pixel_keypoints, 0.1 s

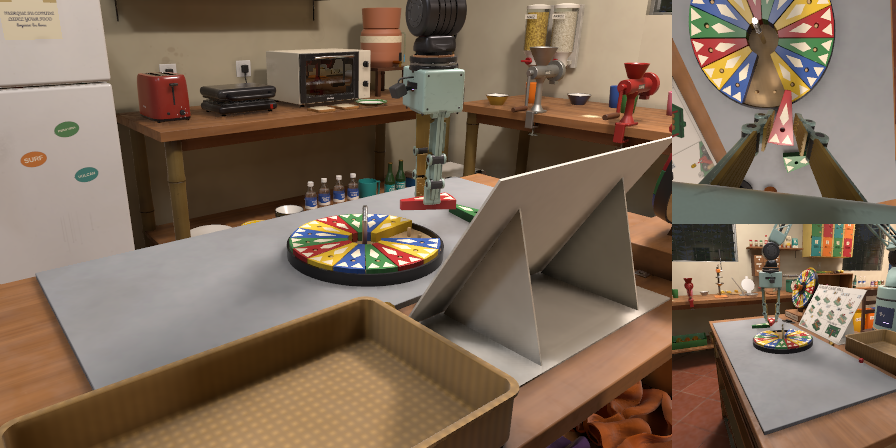R 188 -72 1133, 1 94 35, -21 -34 91, 39. Base. Camera 431, -1 -94 -34

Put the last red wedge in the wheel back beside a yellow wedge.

R574365473579458478566449467 B500500500
